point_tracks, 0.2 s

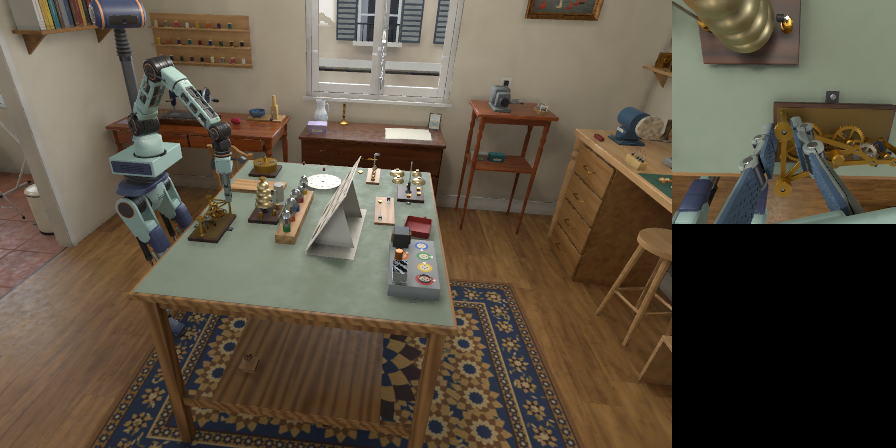R -463 -123 1747, -1 87 50, 15 49 -86, 22. Base. Camera 890, 2 -87 -50
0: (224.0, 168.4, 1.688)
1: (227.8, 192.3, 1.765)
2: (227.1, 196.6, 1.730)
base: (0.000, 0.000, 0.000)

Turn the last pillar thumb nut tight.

0: (223.7, 168.5, 1.687)
1: (228.9, 193.0, 1.760)
2: (225.0, 196.1, 1.733)
